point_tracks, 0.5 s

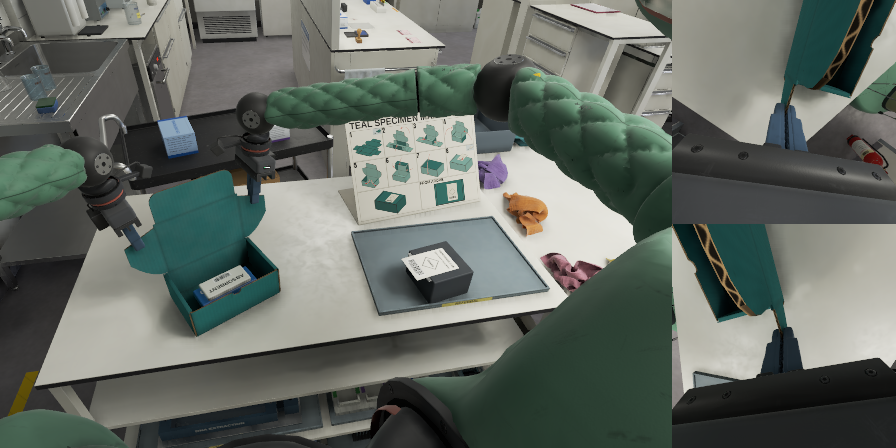R -200 -65 1008, -14 83 54, -59 -51 62, 2. L -416 39 871, 10 71 70, 65 49 -59, 2. Base. Camera 774, 2 -78 -62
0: (254.3, 150.5, 0.943)
1: (254.5, 198.4, 1.001)
2: (250.2, 194.1, 1.015)
10: (108.3, 198.7, 0.788)
11: (137.9, 244.5, 0.865)
12: (134.1, 239.1, 0.878)
base: (0.000, 0.000, 0.000)

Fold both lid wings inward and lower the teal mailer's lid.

0: (257.7, 156.6, 0.922)
1: (254.7, 203.7, 0.985)
2: (254.6, 198.0, 1.003)
10: (116.9, 203.9, 0.775)
11: (146.0, 246.8, 0.859)
12: (137.0, 243.8, 0.866)
